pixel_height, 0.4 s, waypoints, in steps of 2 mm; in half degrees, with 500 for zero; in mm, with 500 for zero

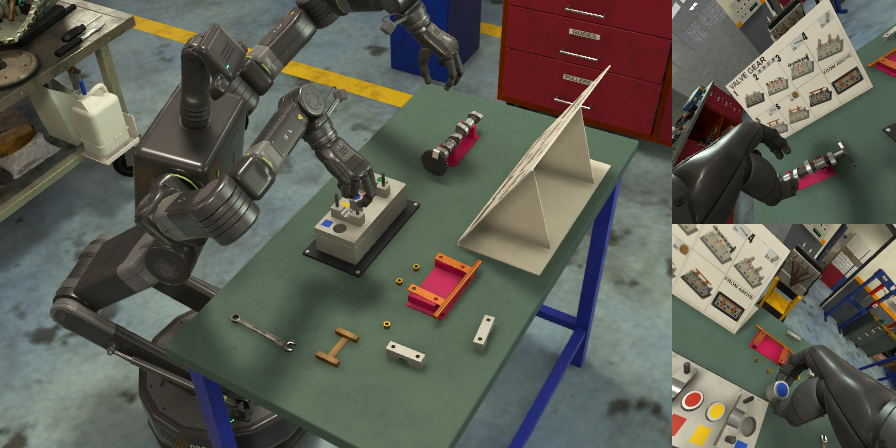R -38 1091 1304, 1 100 0, 81 -1 -59, 22, tips 15 28 124, 24 64 125, 6 65 125, -10 42 56, -22 42 51. L 164 1058 1663, 0 100 0, -89 0 46, 35, tips 14 -22 124, 24 -71 125, 7 -72 125, -10 -40 66, -21 -39 60. Camera 2119, -5 67 74, 100 7 0

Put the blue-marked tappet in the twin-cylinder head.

R337205493500501501486t501514496i499494499m500493497r500499500l500500501 L438080531500500500501t500500500i500501500r500500500l500500500
